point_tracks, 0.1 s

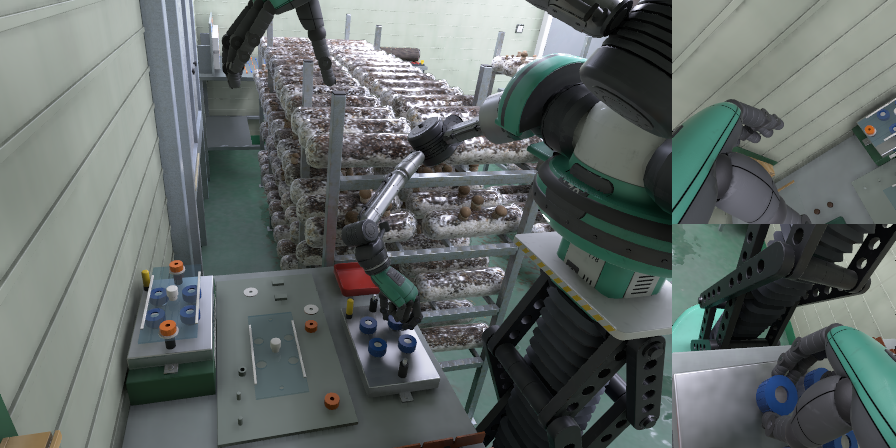R 136 212 1006, -6 87 48, 89 27 -37, 31, tips 15 23 124, 24 69 125, 7 69 125, -10 40 63, -21 39 57. L -66 -184 558, -6 87 48, 97 -6 22, 96, tips 15 12 123, 21 -106 124, 4 -106 125, -13 -107 122, -28 -104 102. Base. Camera 720, 6 -87 -48
0: (403.5, 273.8, 0.948)
1: (385.4, 313.8, 1.015)
2: (406.9, 321.9, 0.996)
3: (0.015, 0.023, 0.124)
4: (0.024, 0.069, 0.125)
5: (0.007, 0.069, 0.125)
6: (-0.010, 0.040, 0.063)
7: (-0.021, 0.039, 0.057)
10: (282.2, -37.0, 0.500)
11: (327.6, 75.4, 0.571)
12: (234.0, 73.8, 0.545)
13: (0.015, 0.012, 0.123)
14: (0.021, -0.106, 0.124)
15: (0.004, -0.106, 0.125)
16: (-0.013, -0.107, 0.122)
17: (-0.028, -0.104, 0.102)
base: (0.000, 0.000, 0.000)

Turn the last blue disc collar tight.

0: (404.2, 274.0, 0.948)
1: (391.4, 313.6, 1.018)
2: (402.1, 323.0, 0.992)
3: (0.017, 0.038, 0.121)
4: (0.023, 0.064, 0.124)
5: (0.006, 0.062, 0.123)
6: (-0.010, 0.040, 0.061)
7: (-0.020, 0.039, 0.056)
10: (283.1, -37.3, 0.500)
11: (328.3, 75.1, 0.571)
12: (234.7, 73.4, 0.546)
